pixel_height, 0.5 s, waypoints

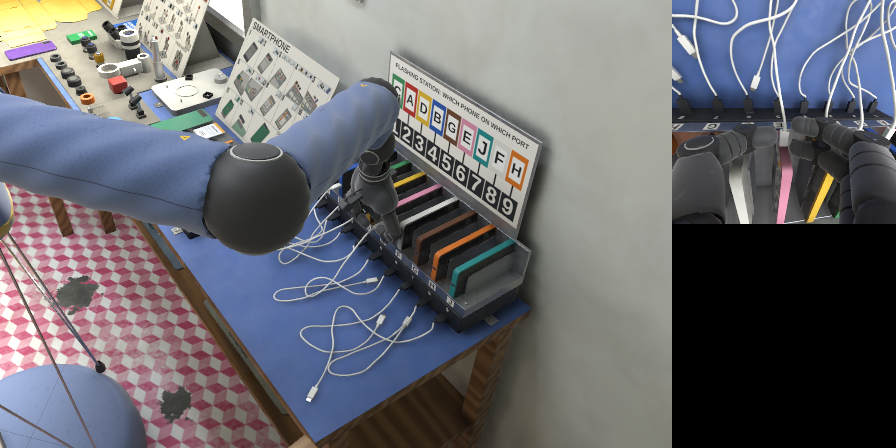R 96 889 1006, 8 97 24, -58 -15 80, 14, tips 0 -19 158, 15 17 160, -15 17 160. Base. Camera 1001, 1 66 75, 100 -1 0

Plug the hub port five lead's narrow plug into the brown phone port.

R369238126490496501502t500499500i500501500m500501500 B500500500
